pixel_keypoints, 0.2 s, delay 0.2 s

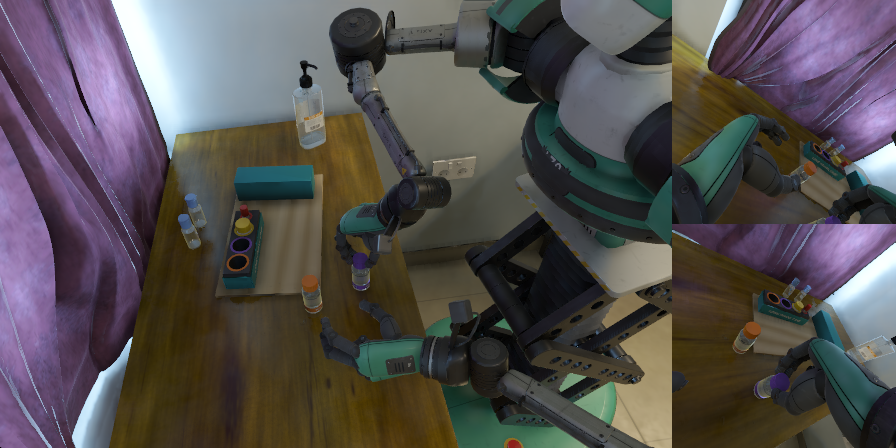R 43 64 859, 5 69 72, -86 -33 38, 20, tips 15 27 124, 24 61 125, 6 64 125, -10 40 63, -21 39 57. L 18 148 732, -49 -40 77, 85 -42 33, 54, tips 15 -12 125, 24 -82 126, 6 -81 125, -10 -40 66, -22 -39 59. Base. Camera 1508, -6 -70 -72

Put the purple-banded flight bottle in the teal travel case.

R497451478507527483494521477t501515496i498491498m499492497r500500496l501500498 L555709500531620501490656499t500500500i500499499m500499500r500500500l501500500 B500500500
